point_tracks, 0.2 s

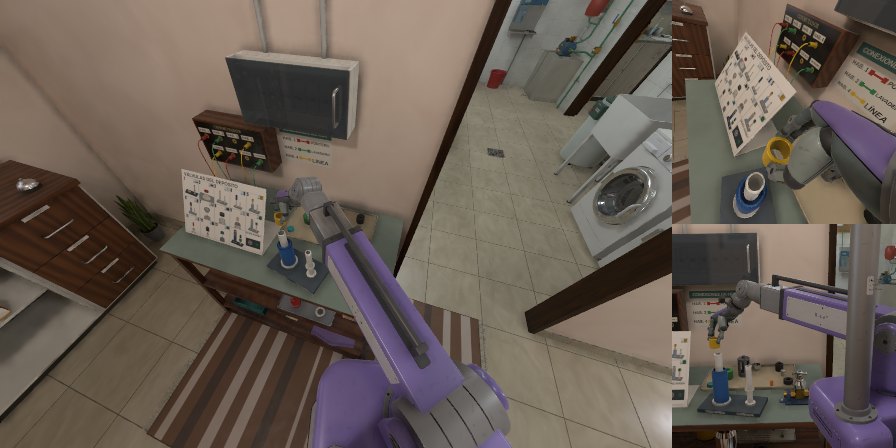R -202 -32 823, -32 71 63, -39 -70 59, 34, tips 15 19 122, 24 68 123, 6 68 123, -8 28 65, -17 31 57. Base. Head 4 49. Camera 863, 0 -66 -76
0: (285.2, 187.1, 0.748)
1: (280.9, 219.3, 0.807)
2: (277.2, 209.1, 0.839)
3: (0.015, 0.019, 0.122)
4: (0.024, 0.068, 0.123)
5: (0.006, 0.068, 0.123)
6: (-0.008, 0.028, 0.065)
7: (-0.017, 0.031, 0.057)
base: (0.000, 0.000, 0.000)
head: (0.068, 0.856)

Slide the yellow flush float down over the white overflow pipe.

0: (284.1, 192.2, 0.722)
1: (279.6, 224.1, 0.784)
2: (276.3, 216.4, 0.807)
3: (0.016, 0.034, 0.119)
4: (0.023, 0.060, 0.122)
5: (0.006, 0.060, 0.121)
6: (-0.008, 0.028, 0.064)
7: (-0.016, 0.030, 0.058)
